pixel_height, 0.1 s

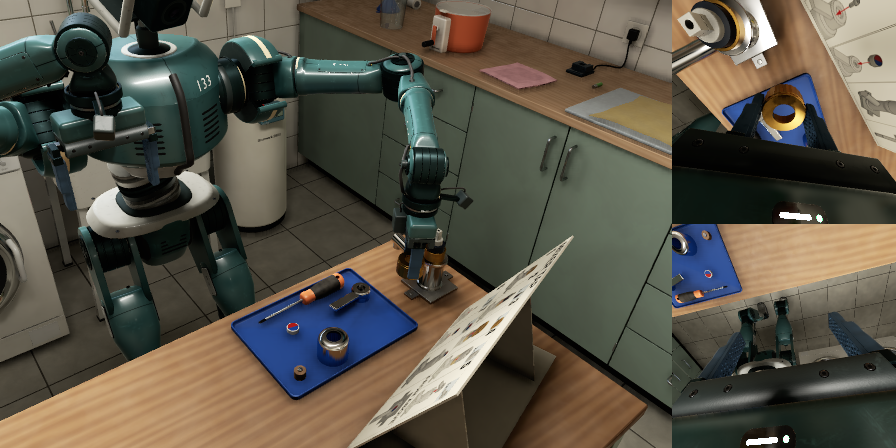R -299 455 720, 0 100 0, -79 0 -62, 110. L 177 692 872, -1 100 -2, 3 -2 -100, 51. Base. Camera 821, 3 57 82, 100 -5 0

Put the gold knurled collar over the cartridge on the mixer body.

L423239160501442501490
